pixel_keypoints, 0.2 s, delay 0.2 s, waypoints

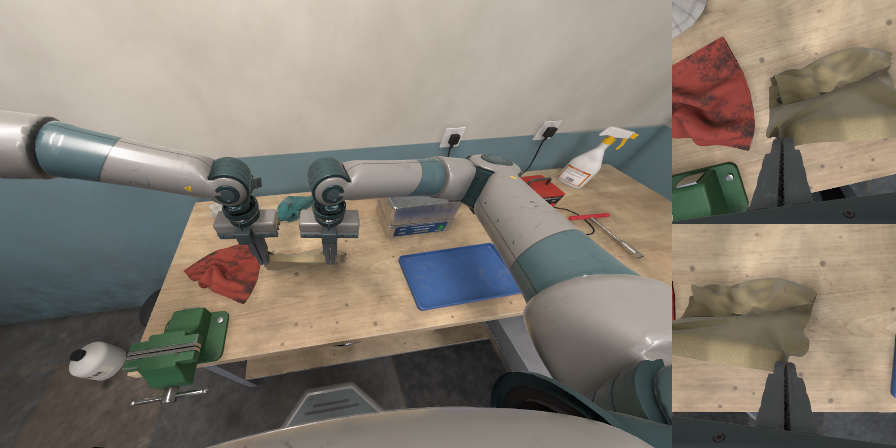R -15 94 607, 0 67 75, 100 0 0, 2. L -196 94 606, 0 67 75, 100 -4 3, 2. Base. Head -8 48. Camera 1578, 0 -66 -75

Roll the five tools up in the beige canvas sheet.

R493500485490544487496544487 L414501485428544487423545488 B500500500 E501500
